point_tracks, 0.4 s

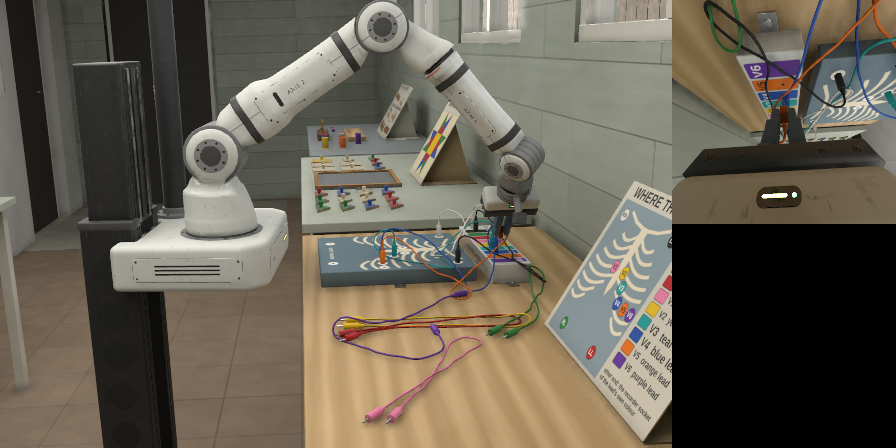R 362 11 1644, -1 62 79, -100 5 -4, 11. Base. Camera 1312, -3 -97 -23
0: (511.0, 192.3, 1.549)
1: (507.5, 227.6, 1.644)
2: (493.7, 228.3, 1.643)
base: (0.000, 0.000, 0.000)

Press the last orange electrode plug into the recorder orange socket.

0: (510.5, 198.7, 1.552)
1: (504.9, 233.8, 1.647)
2: (495.7, 234.2, 1.646)
